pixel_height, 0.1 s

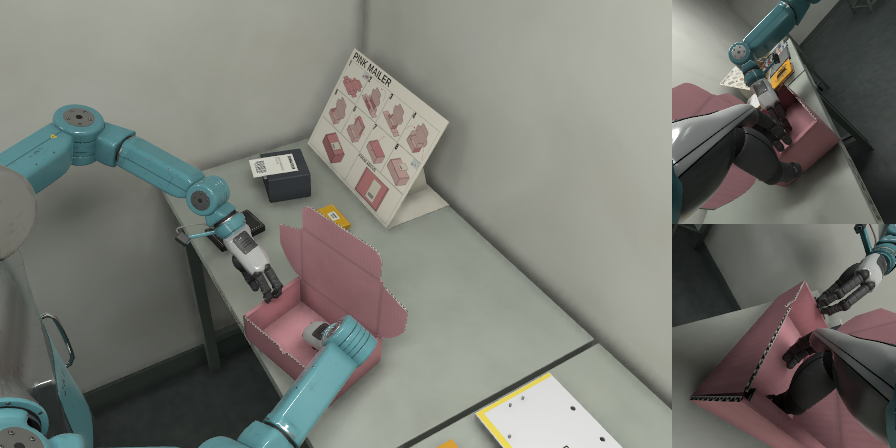R -8 1020 754, 22 96 20, -64 -1 77, 59, tips 13 14 124, 18 90 125, 4 84 125. L -147 952 870, 18 98 -2, -71 14 69, 31, tips 15 -24 125, 21 -71 126, 4 -70 126. Base. Camera 1037, 0 66 75, 100 0 0

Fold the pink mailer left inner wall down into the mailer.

R329361009496500500502t502498501i503497501m500500500 L266291089509497504503t500501499i500497501m500498501
